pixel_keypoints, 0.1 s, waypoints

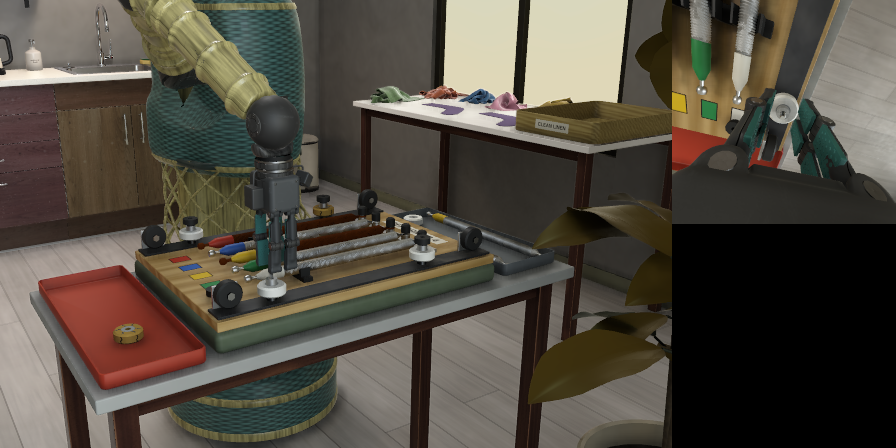R -102 56 1247, 0 96 29, 54 25 -81, 33. Base. Camera 556, -1 -96 -29

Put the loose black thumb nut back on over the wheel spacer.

R417434500412527505428543497 B500500500
